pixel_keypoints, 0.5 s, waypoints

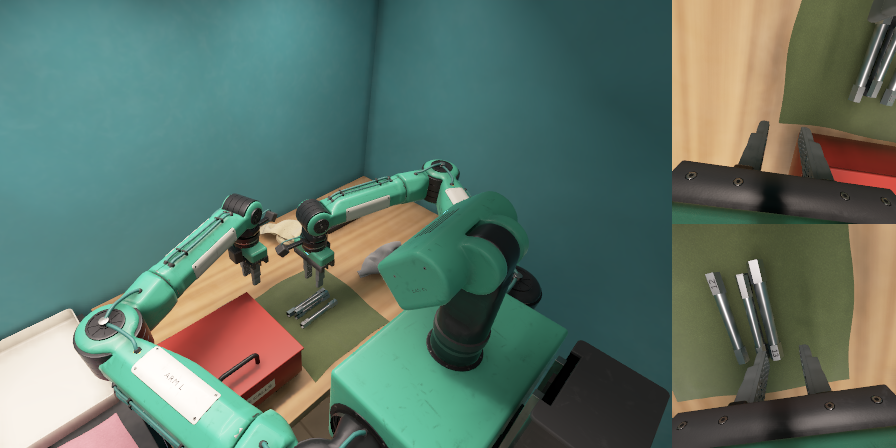R -61 149 1079, -4 79 61, -69 -46 56, 35. L -223 136 1033, -3 79 61, 70 45 -56, 34. Base. Camera 841, 3 -79 -61

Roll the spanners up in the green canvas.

R473515559480569556468554555 L424545534434602532422586531
